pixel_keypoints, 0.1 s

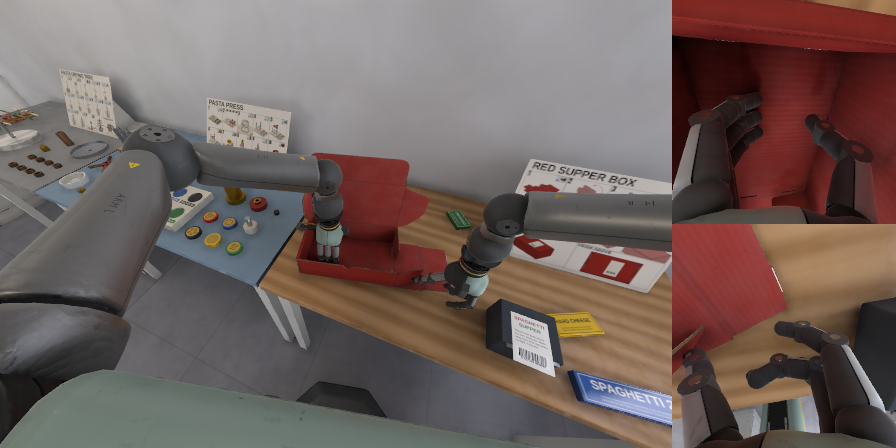R 315 199 618, 5 69 72, 87 33 -37, 58, tips 0 -98 131, 23 -1 140, 0 -22 97, -23 0 140. L -15 77 740, 2 55 84, 16 -83 54, 50, tips 0 34 145, 23 -33 147, 0 -33 147, -23 -33 147. Base. Camera 627, 0 -67 -74

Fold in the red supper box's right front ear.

R621553550591580541623595547t500495496i500500500m500500500r500500500 L493513518496524520493556516t500500500i500489502m500495502r500488502 B500500500
